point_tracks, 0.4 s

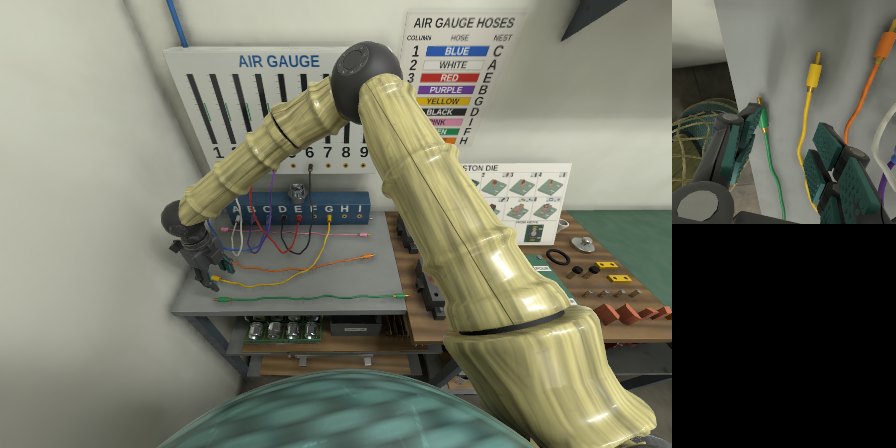R -349 154 719, 1 72 69, 40 -64 66, 54. Base. Camera 1563, 0 -72 -70
0: (201.6, 248.6, 0.636)
1: (208.0, 284.9, 0.695)
2: (226.0, 265.3, 0.744)
base: (0.000, 0.000, 0.000)

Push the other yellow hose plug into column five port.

0: (199.4, 241.2, 0.668)
1: (206.1, 276.4, 0.727)
2: (222.3, 257.7, 0.777)
